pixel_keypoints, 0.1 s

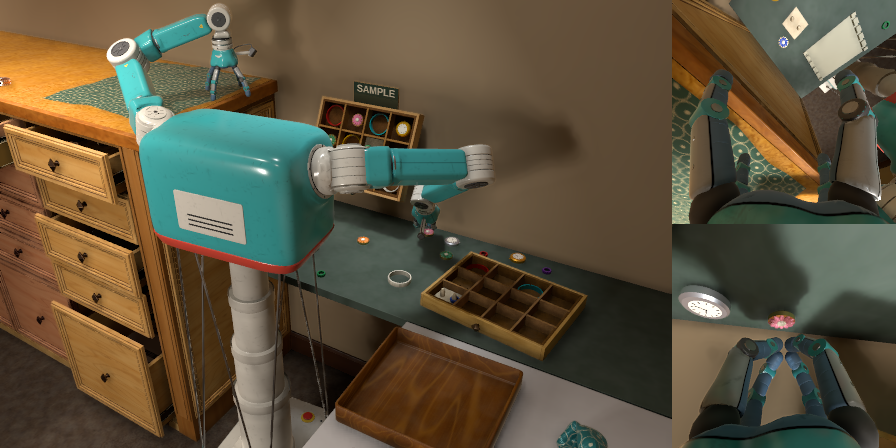R 288 -6 1921, 17 36 92, -54 -74 39, 9, tips 0 -11 123, 11 0 123, 0 11 123, -11 0 123. L -330 -407 1837, 2 87 50, 90 20 -38, 126, tips 0 73 123, 73 0 123, 0 -73 123, -73 0 123. Base. Camera 1021, -2 -87 -50

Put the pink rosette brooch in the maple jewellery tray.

R588474513591498513587493511t500500500i500500500m500500499r500500500 L387240500 B500500500
